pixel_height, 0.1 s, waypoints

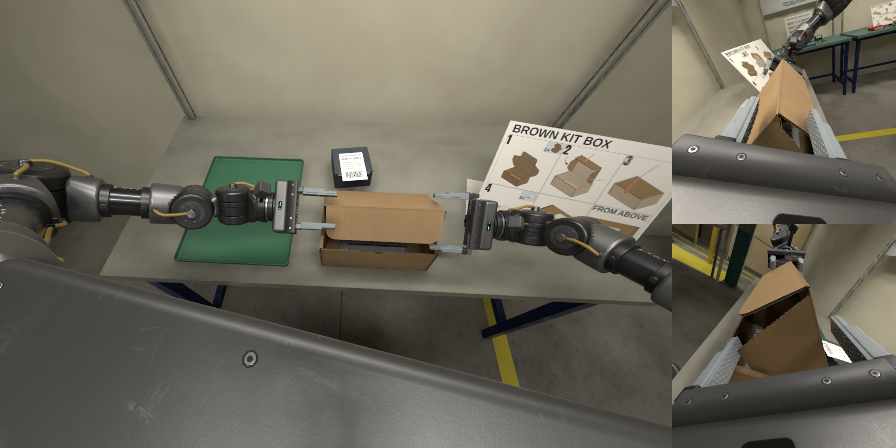R 236 535 334, -99 7 11, 4 -67 74, 110. L -11 487 334, 100 7 -2, -5 43 -90, 60. Base. Head 14 59. Camera 699, 0 85 52, 100 0 0

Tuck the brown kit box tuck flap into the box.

R435221163501500500500 L330209192487499502501 B499500500 E499500
